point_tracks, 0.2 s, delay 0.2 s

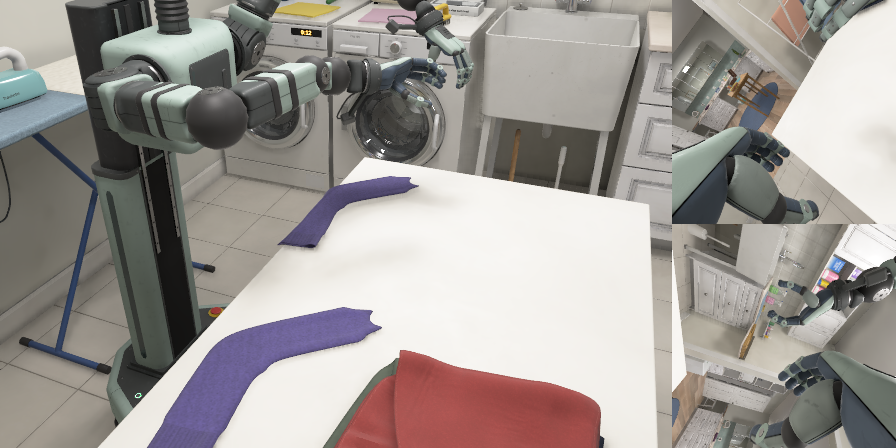R 185 -251 1175, 88 46 -7, 42 -71 56, 54, tips 12 6 104, 18 73 105, 3 73 105, -10 73 102. L 243 -316 1352, 5 87 48, -79 -26 55, 54, tips 12 -6 105, 18 -73 105, 3 -73 105, -10 -73 102. Base. Camera 640, -1 -86 -51
0: (375.9, 64.0, 1.183)
1: (424.9, 103.7, 1.154)
2: (437.6, 80.8, 1.196)
3: (0.012, 0.006, 0.104)
4: (0.018, 0.073, 0.105)
5: (0.003, 0.073, 0.105)
6: (-0.010, 0.073, 0.102)
10: (447.2, 24.1, 1.294)
11: (430.5, 77.9, 1.373)
12: (460.3, 82.3, 1.332)
13: (0.012, -0.006, 0.105)
14: (0.018, -0.073, 0.105)
15: (0.003, -0.073, 0.105)
16: (-0.010, -0.073, 0.102)
base: (0.000, 0.000, 0.000)

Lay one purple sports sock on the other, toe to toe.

0: (365.1, 105.1, 1.062)
1: (400.6, 166.1, 1.037)
2: (420.6, 148.3, 1.088)
4: (0.017, 0.073, 0.105)
10: (447.0, 23.6, 1.293)
11: (430.3, 77.4, 1.372)
12: (460.3, 81.8, 1.331)
13: (0.012, -0.007, 0.105)
